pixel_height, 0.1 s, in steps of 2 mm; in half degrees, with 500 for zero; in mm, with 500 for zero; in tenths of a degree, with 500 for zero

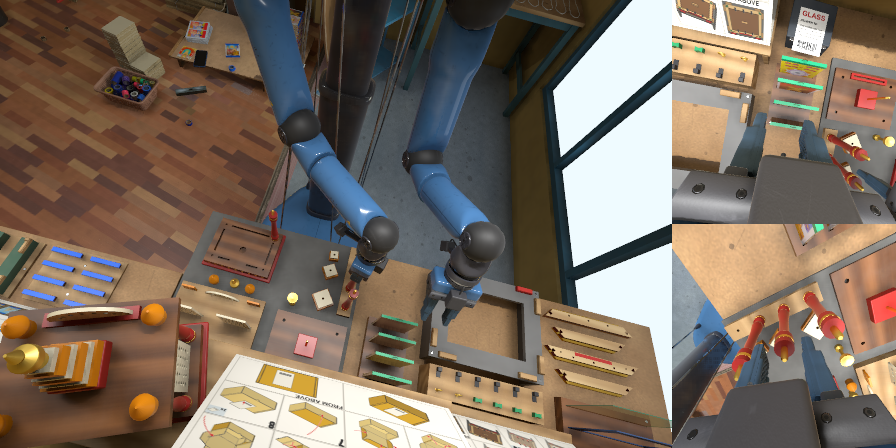R 170 834 292, 0 100 0, -47 0 -88, 39. L 316 730 158, -9 91 -41, -98 0 22, 39. Base. Camera 1822, 11 89 45, 99 -13 0

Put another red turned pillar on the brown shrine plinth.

R359270492500500500500 L434314546 B500500500
